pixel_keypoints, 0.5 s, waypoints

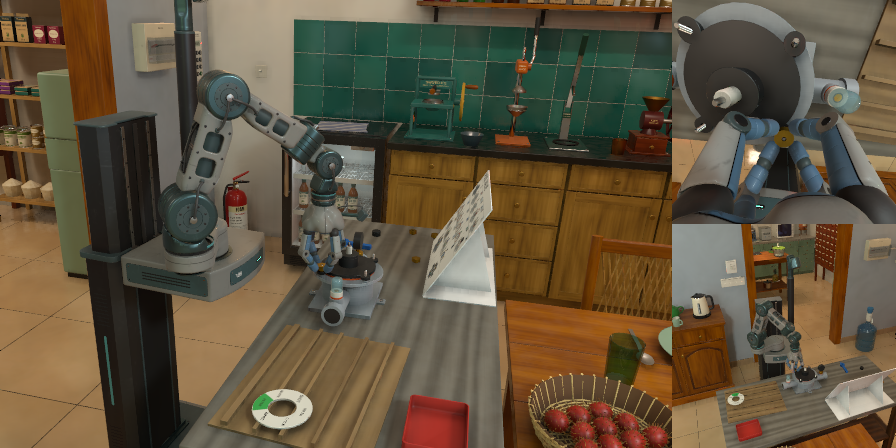R -35 99 1459, -3 94 33, -79 18 -58, 25, tips 0 -22 156, 22 0 157, 0 22 157, -22 0 157. Base. Camera 705, 3 -94 -34

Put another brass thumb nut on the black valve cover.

R486490500494553502476561498t500493501i507500500m500507500r493500500 B500500500
